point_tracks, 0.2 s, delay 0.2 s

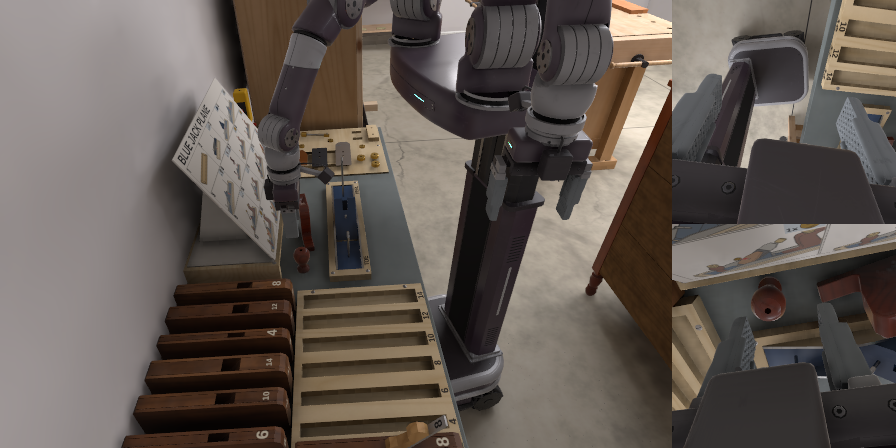R -98 -1 973, 5 78 62, -4 -62 78, 52. L 286 -23 644, 4 78 63, -100 1 5, 94. Base. Camera 716, -5 -78 -62
0: (284.8, 177.6, 0.898)
1: (290.8, 232.9, 0.945)
2: (292.1, 212.9, 1.001)
10: (548.8, 134.5, 0.569)
11: (488.3, 208.0, 0.647)
12: (566.5, 207.0, 0.641)
base: (0.000, 0.000, 0.000)

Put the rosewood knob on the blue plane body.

0: (291.3, 194.9, 0.903)
1: (297.0, 249.3, 0.949)
2: (297.9, 228.7, 1.006)
10: (548.6, 134.5, 0.569)
11: (488.1, 208.1, 0.647)
12: (566.3, 207.0, 0.641)
